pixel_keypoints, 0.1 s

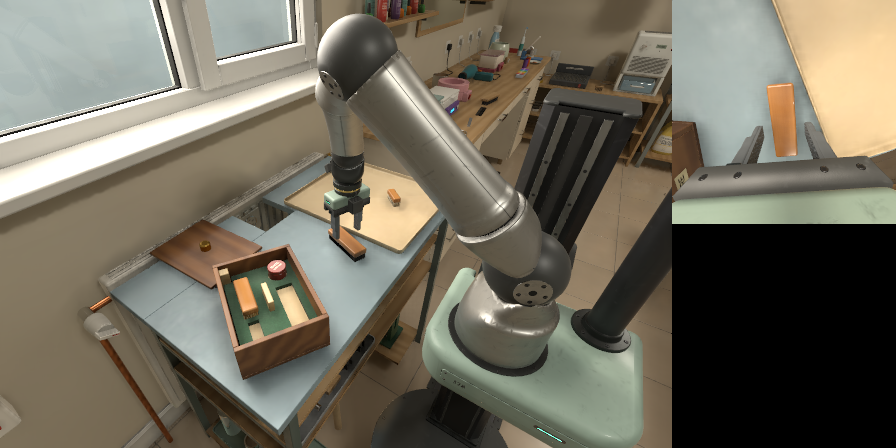R 28 14 925, 1 81 59, 83 -34 45, 58. Base. Camera 625, -1 -80 -60

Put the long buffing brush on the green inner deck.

R510454506 B500500500
